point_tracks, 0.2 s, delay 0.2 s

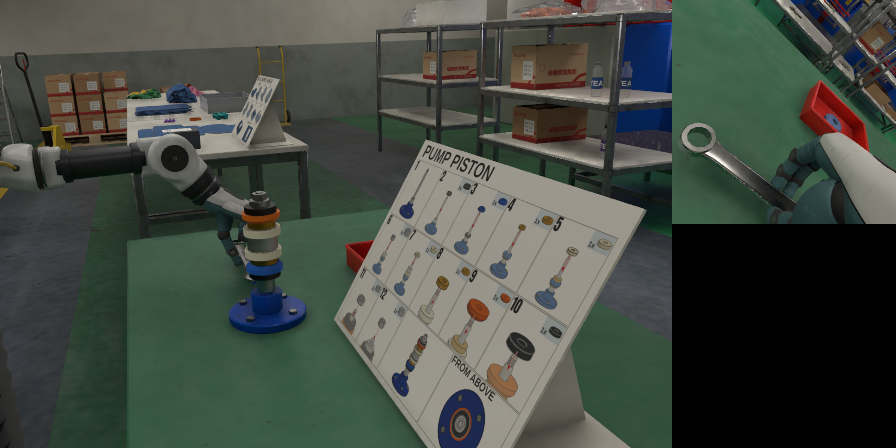R -161 60 1109, 8 97 24, 94 -15 29, 14, tips 15 32 124, 23 61 125, 6 61 125, -10 42 56, -22 41 51. Base. Camera 1209, -4 -96 -29
0: (237.7, 190.9, 1.081)
1: (235.9, 258.1, 1.104)
2: (254.8, 254.9, 1.114)
3: (0.015, 0.032, 0.124)
4: (0.023, 0.061, 0.125)
5: (0.006, 0.061, 0.125)
6: (-0.010, 0.042, 0.056)
7: (-0.022, 0.041, 0.051)
base: (0.000, 0.000, 0.000)

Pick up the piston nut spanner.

0: (226.3, 184.8, 1.060)
1: (229.3, 252.6, 1.086)
2: (240.4, 250.4, 1.094)
3: (0.017, 0.055, 0.115)
4: (0.022, 0.051, 0.121)
5: (0.005, 0.049, 0.119)
7: (-0.021, 0.041, 0.052)
